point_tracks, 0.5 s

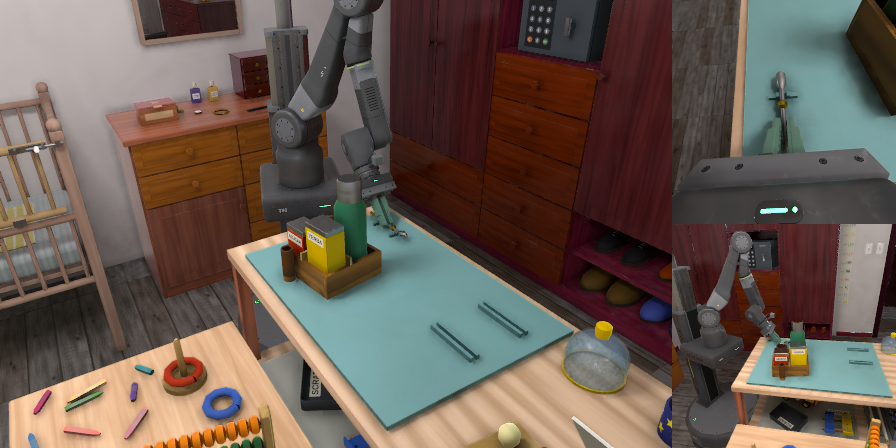R 132 -9 1395, 35 93 -14, -87 26 -42, 8. Camera 1468, -4 -88 -47
0: (368.6, 178.2, 1.412)
1: (389.0, 218.3, 1.401)
2: (380.3, 221.0, 1.389)

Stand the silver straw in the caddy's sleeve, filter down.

0: (368.4, 175.6, 1.408)
1: (387.7, 216.1, 1.395)
2: (381.4, 218.1, 1.387)
